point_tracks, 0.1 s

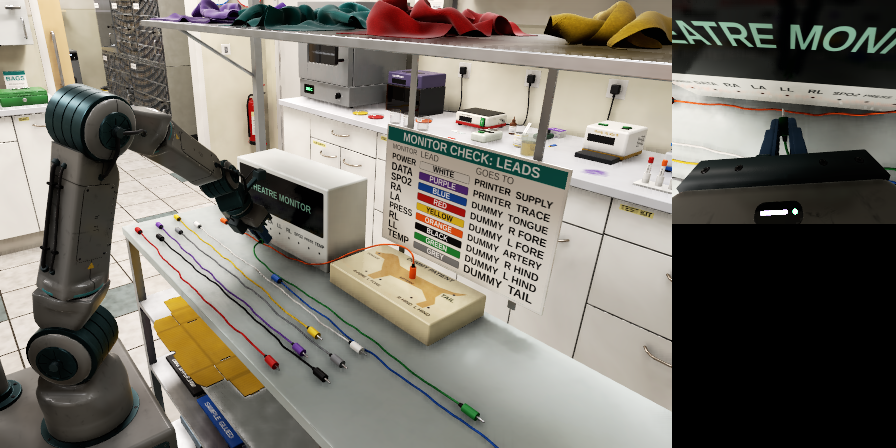R -180 32 1236, 32 58 75, 81 25 -54, 12. Base. Camera 1437, 1 -92 -40
0: (240.1, 206.9, 1.146)
1: (258.0, 234.3, 1.245)
2: (267.3, 237.6, 1.228)
base: (0.000, 0.000, 0.000)

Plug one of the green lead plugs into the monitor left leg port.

0: (238.8, 205.8, 1.154)
1: (261.9, 234.5, 1.244)
2: (266.9, 236.9, 1.231)
